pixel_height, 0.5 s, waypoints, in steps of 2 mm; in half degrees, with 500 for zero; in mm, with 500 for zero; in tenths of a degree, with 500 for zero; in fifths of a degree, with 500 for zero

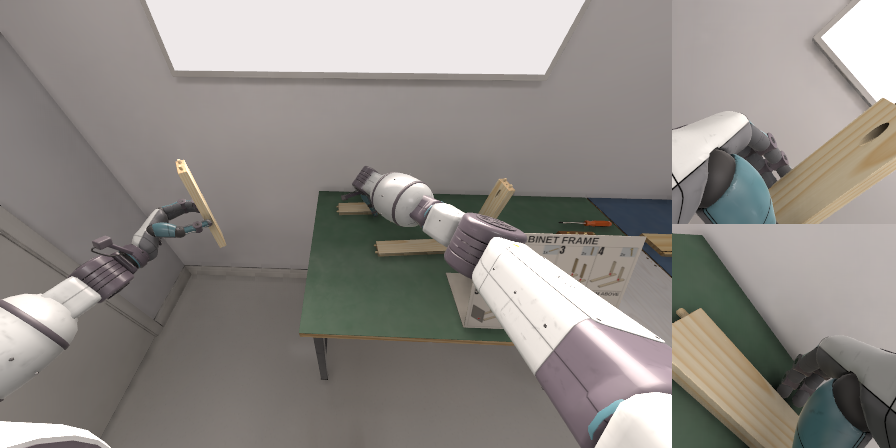R 166 713 805, 37 93 1, -4 1 100, 74, tips 21 10 153, 34 105 155, 9 105 155. L -385 478 497, 85 15 50, 50 1 -86, 54, tips 22 -20 153, 34 -94 155, 9 -94 154. Base. Head 2 46. Camera 1539, 0 72 70, 100 0 0

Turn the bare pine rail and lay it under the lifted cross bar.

R375202419500500505502t500498500i500501500m500501500 L201214530500499500485t503468493i499516497m500516496 B500500500
